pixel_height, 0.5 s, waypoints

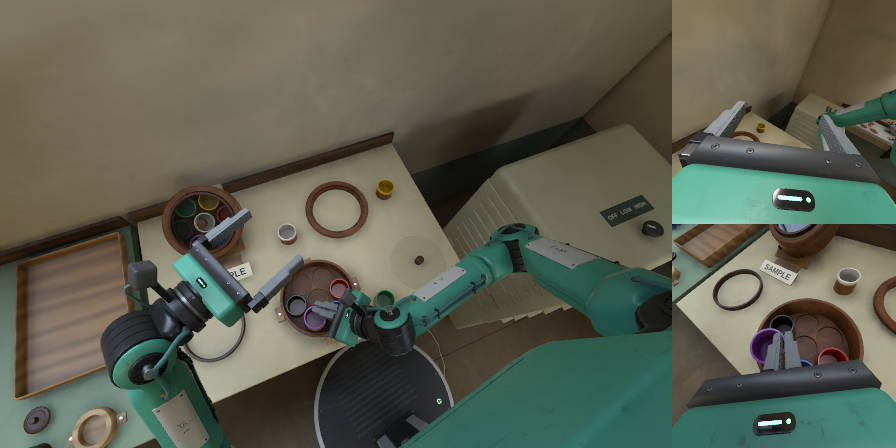R -18 754 117, -73 62 29, 37 -1 93, 5. L -89 428 166, 68 7 73, 73 -13 -67, 110. Camera 871, 3 91 41, 100 -3 0

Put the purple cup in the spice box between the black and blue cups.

R317309065500500499495 L267238443500500500500
